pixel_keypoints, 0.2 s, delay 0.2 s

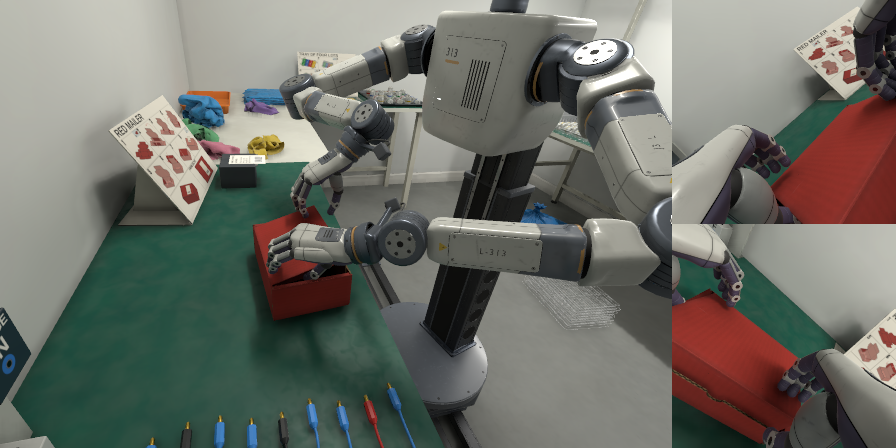R -40 -30 767, -12 85 51, -94 7 -32, 44, tips 15 18 124, 21 76 125, 4 77 125, -13 77 122, -27 79 110. L -75 78 625, -47 63 62, 84 52 11, 44, tips 14 -18 124, 21 -76 126, 4 -77 125, -13 -77 122, -27 -79 109. Base. Camera 496, 6 -85 -52

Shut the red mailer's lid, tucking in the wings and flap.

R470402473490467494462484484t500500500i500500500m500500500r500500500l500500500 L484504527469575522443552524t502499499i500500500m500500500r500500500l500500500 B500500500
